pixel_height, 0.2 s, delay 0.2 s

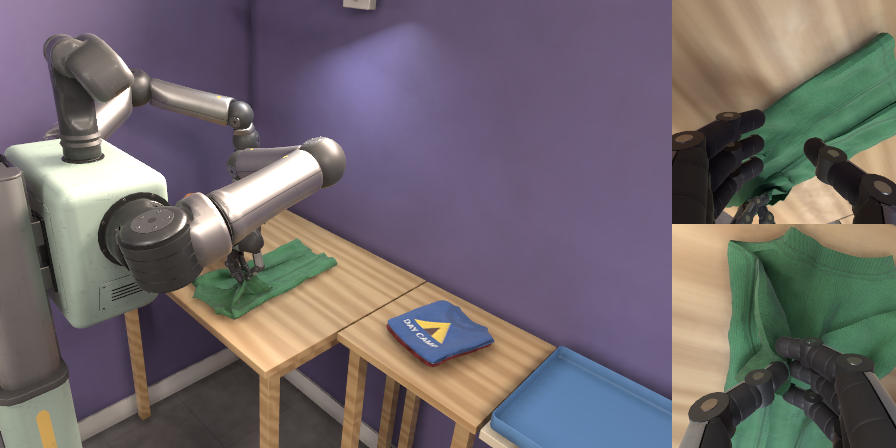R -194 719 1168, -2 100 3, -90 -3 43, 0, tips 0 -6 143, 23 3 144, 0 11 147, -23 4 145. L -202 649 1365, 9 99 -9, 98 -8 17, 33, tips 0 26 145, 23 -24 147, 0 -24 147, -23 -24 146. Base. Camera 788, 3 43 90, 100 -6 0

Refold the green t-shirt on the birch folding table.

R240275057499486498501t500506497i500500500m500491497r500500500 L253218139500500500499t500500500i500499500m500499500r500500500 B500500500
